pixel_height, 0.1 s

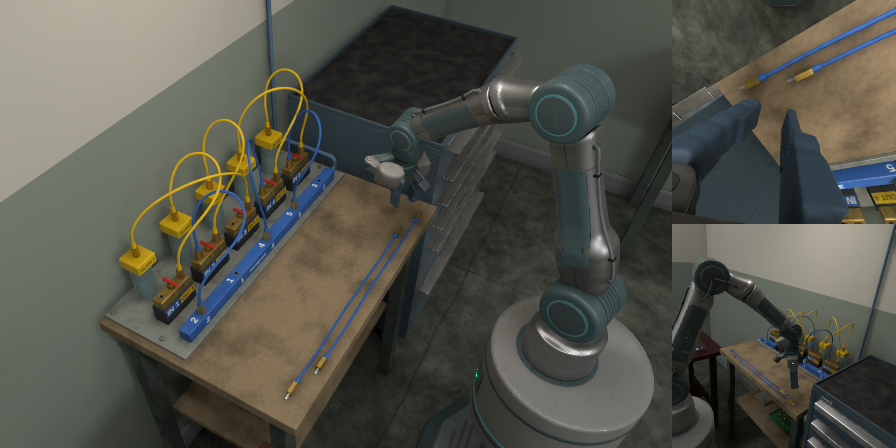R 181 978 1090, 0 98 19, -95 6 -31, 30. Base. Camera 1051, 2 70 71, 100 -3 0

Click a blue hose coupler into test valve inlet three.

R405198069492537516500 B500500500
